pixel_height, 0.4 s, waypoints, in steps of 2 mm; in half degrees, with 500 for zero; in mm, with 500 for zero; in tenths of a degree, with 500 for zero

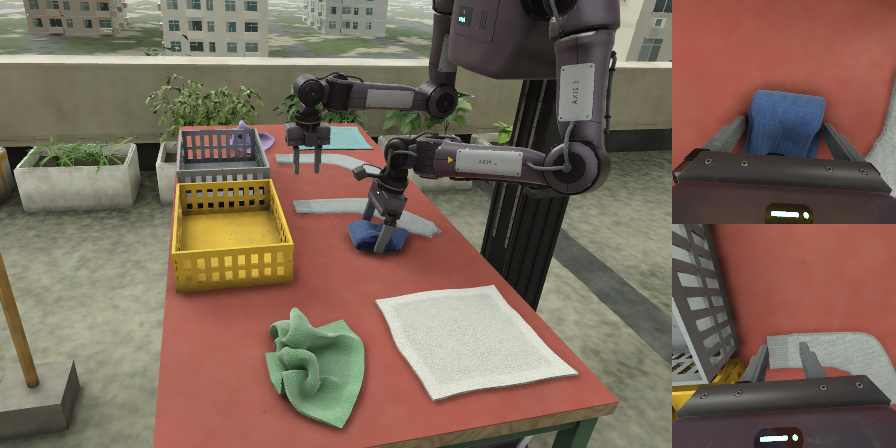R -52 500 1258, 0 100 0, 97 0 24, 43. L 116 571 1040, -25 97 -6, -22 0 98, 110. Base. Camera 1391, 2 47 88, 100 -5 0

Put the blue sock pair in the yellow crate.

R306168446500500500500 L371235408 B500500500
